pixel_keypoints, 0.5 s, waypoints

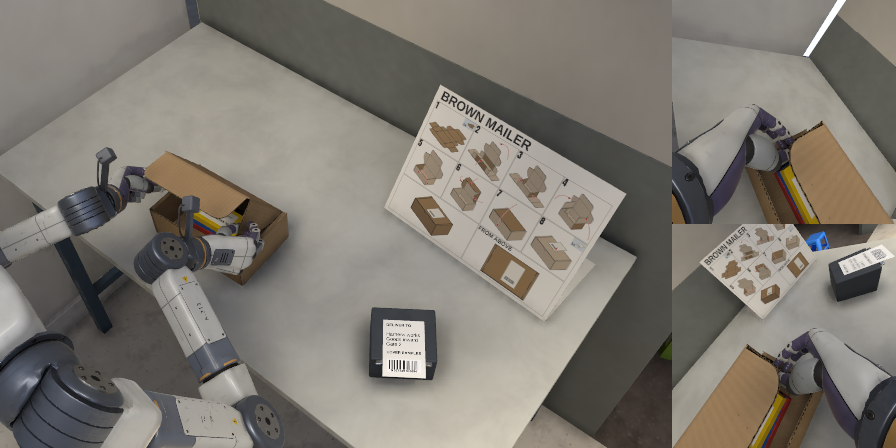R -178 9 1372, 6 -36 93, 94 32 6, 2, tips 15 39 124, 25 56 125, 6 56 124, -10 43 56, -22 42 51. L -350 -84 1444, 76 1 64, 56 48 -67, 1, tips 14 -37 124, 23 -53 125, 6 -54 126, -10 -43 56, -22 -42 51. Base. Camera 1219, 0 -62 -79

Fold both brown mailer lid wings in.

R397557508403518508411521508t503513496i497489496m500496499r500500500l501500500 L271444510329452511325447508t502492497i498507497m499505497r500500500l501500500
